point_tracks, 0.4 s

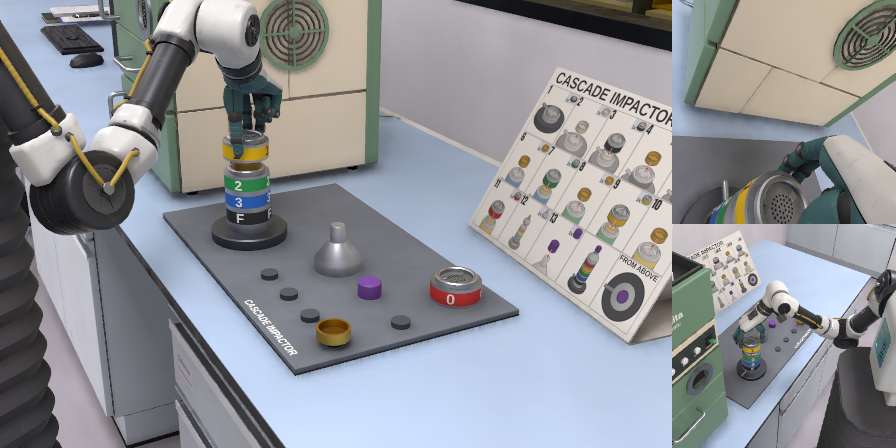R -141 -131 1354, 0 92 39, 19 -38 90, 64, tips 15 7 125, 24 86 125, 6 86 125, -10 42 56, -22 41 51. Base. Camera 581, 0 -92 -39
0: (242.1, 63.4, 1.307)
1: (237.1, 147.6, 1.316)
2: (252.4, 131.7, 1.392)
3: (0.015, 0.007, 0.125)
4: (0.024, 0.086, 0.125)
5: (0.006, 0.086, 0.125)
6: (-0.010, 0.042, 0.056)
7: (-0.022, 0.041, 0.051)
base: (0.000, 0.000, 0.000)

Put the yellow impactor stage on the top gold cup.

0: (242.6, 70.3, 1.311)
1: (238.5, 152.7, 1.327)
2: (251.9, 139.4, 1.389)
3: (0.016, 0.034, 0.121)
4: (0.023, 0.072, 0.124)
5: (0.006, 0.071, 0.123)
6: (-0.011, 0.041, 0.057)
7: (-0.021, 0.041, 0.052)
